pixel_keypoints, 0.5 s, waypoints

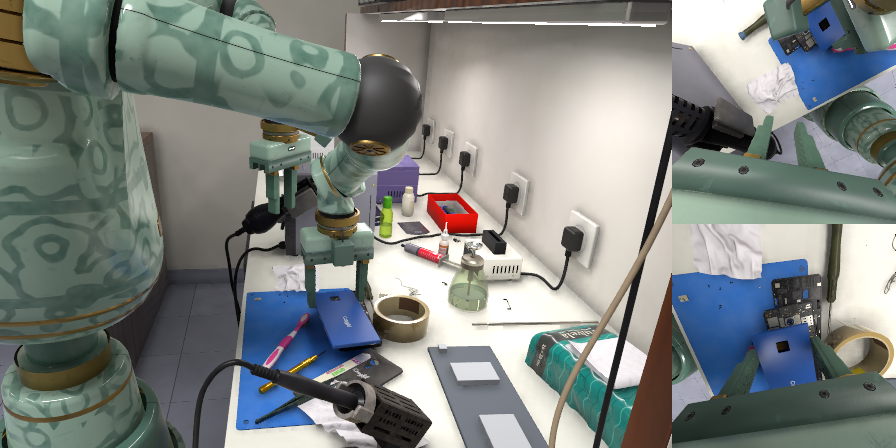R 0 121 863, -2 93 37, 97 -8 24, 72. L -98 -37 939, -3 93 37, -61 28 -74, 30. Base. Camera 1234, 2 -93 -37

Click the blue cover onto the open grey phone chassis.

R505509536480609536527600534 L445371500 B500500500
